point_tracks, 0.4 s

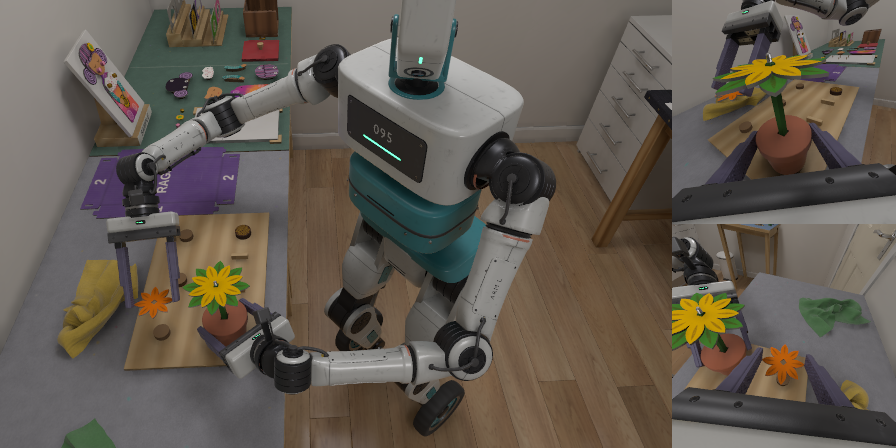R -363 148 1013, 13 99 -2, -99 12 -12, 77. L -230 196 1057, -61 -19 77, 74 -49 46, 91. Base. Camera 966, 0 -69 -72
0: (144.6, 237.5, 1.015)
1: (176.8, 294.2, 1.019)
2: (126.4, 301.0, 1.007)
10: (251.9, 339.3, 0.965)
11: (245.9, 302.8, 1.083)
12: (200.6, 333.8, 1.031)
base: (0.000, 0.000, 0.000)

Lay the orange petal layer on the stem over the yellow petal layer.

0: (130.6, 211.7, 0.947)
1: (178.0, 263.6, 0.965)
2: (127.2, 281.7, 0.936)
10: (251.9, 339.4, 0.965)
11: (244.8, 303.7, 1.081)
12: (201.9, 333.0, 1.032)
